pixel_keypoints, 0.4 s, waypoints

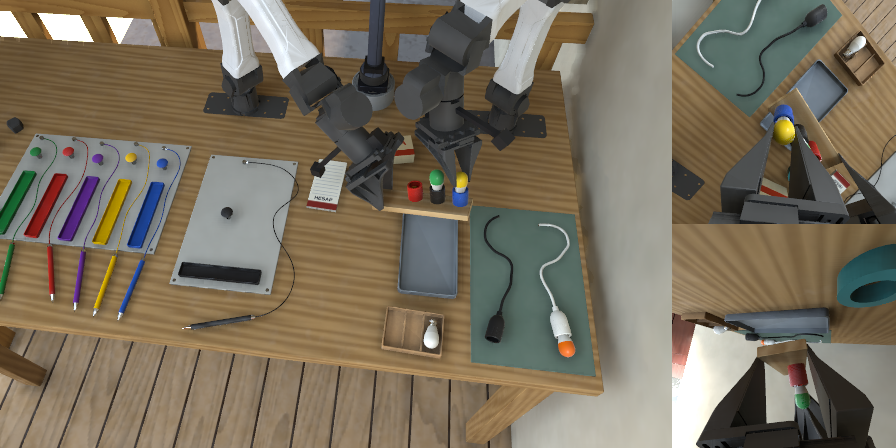R 89 -53 993, 69 67 27, 36 -64 68, 53. L 220 -81 909, 15 76 63, -91 35 -21, 25. Camera 897, -3 -52 -85

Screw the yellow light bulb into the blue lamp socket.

R502392500540473503549443497 L623340500608438499638422502
